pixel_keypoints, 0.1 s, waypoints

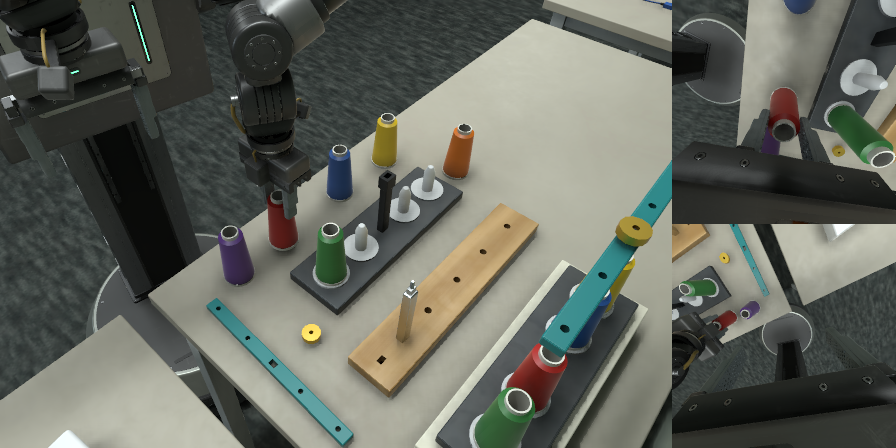R -274 -92 598, 0 67 75, -82 43 -38, 110. L -93 -34 848, 1 67 75, 74 50 -45, 40. Base. Camera 715, 0 -67 -75

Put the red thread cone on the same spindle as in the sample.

R224238501318350501208411501 L457316450473422458452401453 B500500500
